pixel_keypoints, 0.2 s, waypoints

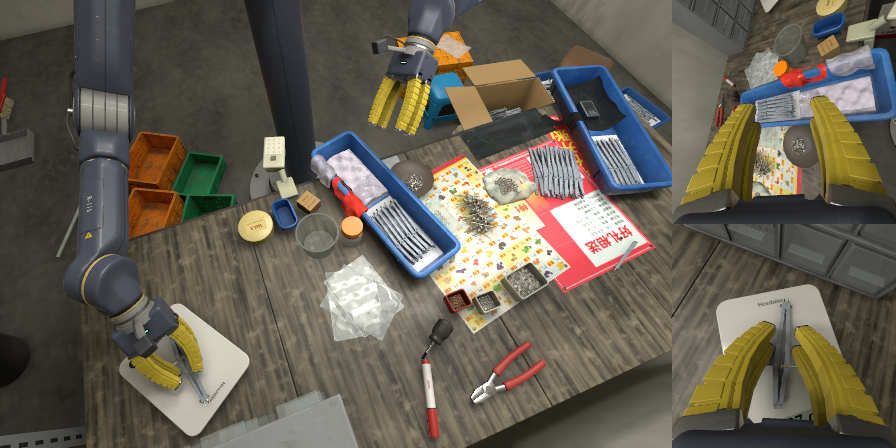R -288 287 668, 43 82 39, -80 54 -26, 24. L 117 -209 748, -32 92 22, -56 -37 74, 67. Camera 1481, -1 -45 -89

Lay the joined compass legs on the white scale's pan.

R312654500368701505335735495 L573272500541351497566361503
